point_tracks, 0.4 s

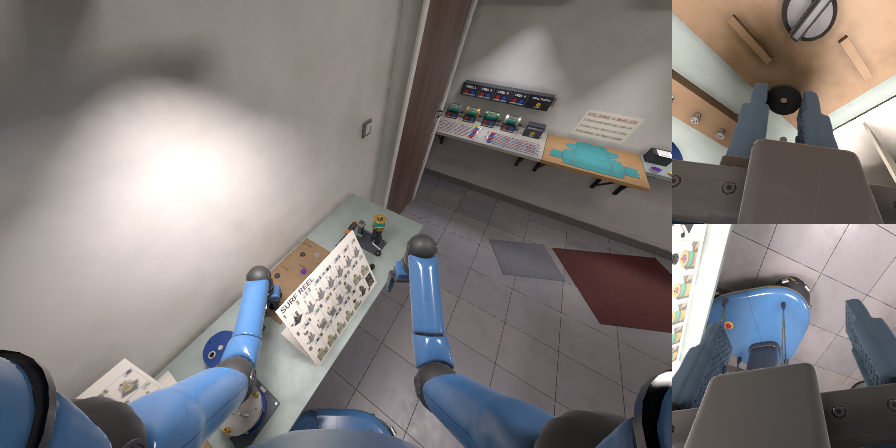R 235 218 798, 0 69 72, 100 2 -2, 94. L -258 330 939, 0 69 72, 100 -4 4, 26. Base. Camera 962, 0 -69 -72
0: (411.7, 267.0, 0.711)
1: (386.7, 286.0, 0.799)
2: (420.0, 286.7, 0.797)
10: (264.7, 290.4, 0.852)
11: (277.0, 304.3, 0.940)
12: (265.5, 305.0, 0.938)
base: (0.000, 0.000, 0.000)

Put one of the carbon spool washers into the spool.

0: (411.7, 267.0, 0.711)
1: (386.7, 286.0, 0.799)
2: (420.0, 286.6, 0.797)
10: (262.7, 271.8, 0.852)
11: (274.5, 287.3, 0.940)
12: (264.4, 288.1, 0.937)
